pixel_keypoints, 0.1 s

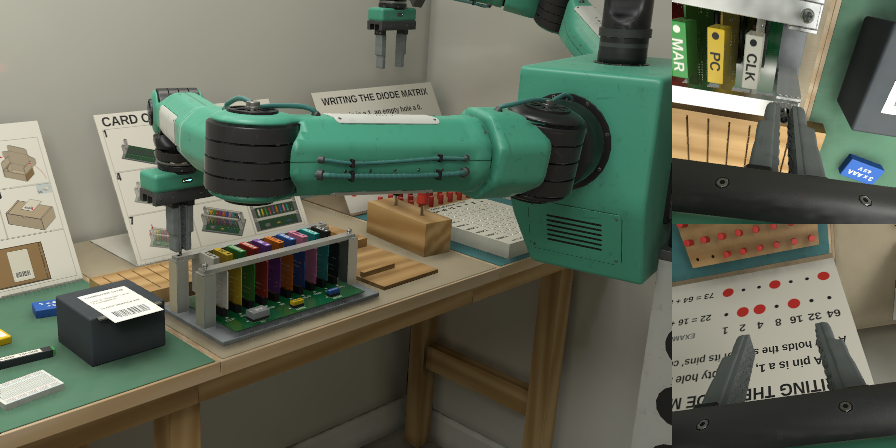R 123 -368 1918, -3 96 29, -74 18 -65, 50. L -246 29 1329, -4 95 30, -74 18 -65, 8. Base. Camera 549, 3 -96 -29

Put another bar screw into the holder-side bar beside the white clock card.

R555177500 L341420499337533501348529497 B500500500
